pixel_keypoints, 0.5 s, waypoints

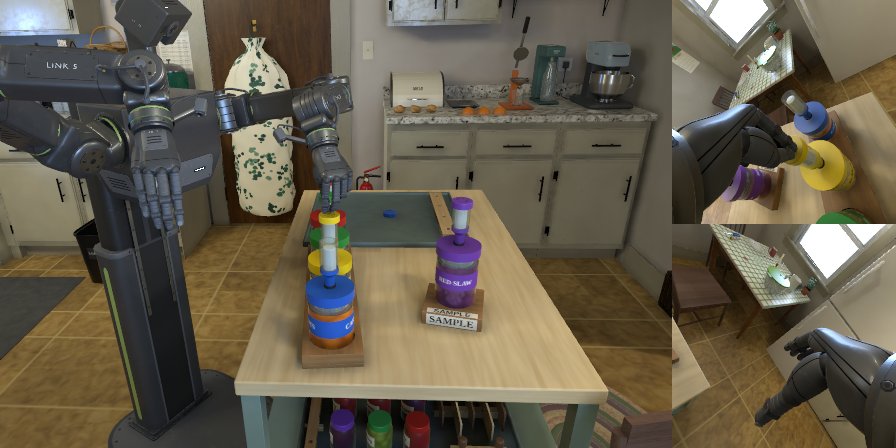R -242 -24 737, 3 92 40, 32 37 -87, 81, tips 13 -10 103, 18 89 104, 3 90 105, -11 90 102, -24 88 86. L -16 -32 957, 3 92 40, -35 -36 86, 0, tips 12 -35 104, 20 -39 105, 5 -40 105, -8 -34 51, -17 -33 47. Base. Camera 1447, -2 -92 -39

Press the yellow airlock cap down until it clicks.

R325356500337459500340493499 L489383498489470498493476498t502487495i499504498m500505497r500499497l500499497 B500500500
